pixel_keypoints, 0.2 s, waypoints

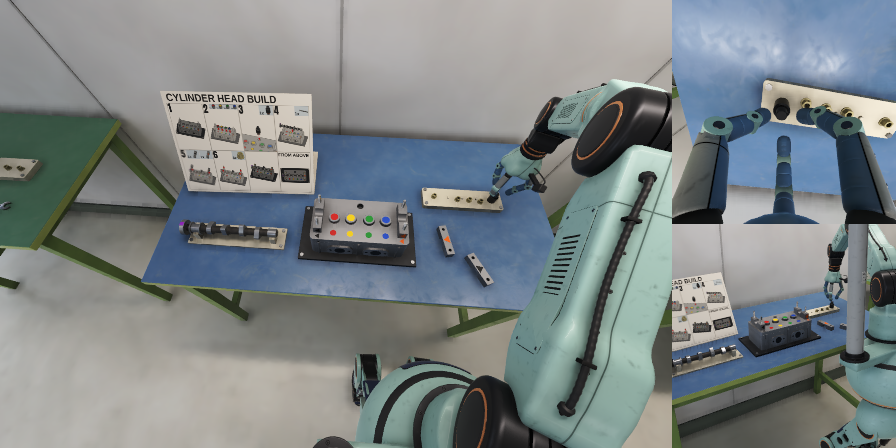R 494 -107 811, 0 50 87, -91 -36 20, 35, tips 0 -26 147, 22 12 146, -22 13 147. Base. Camera 736, 0 -49 -87

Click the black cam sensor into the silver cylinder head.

R682413529666455528652450523t500500500i500500500m500500500
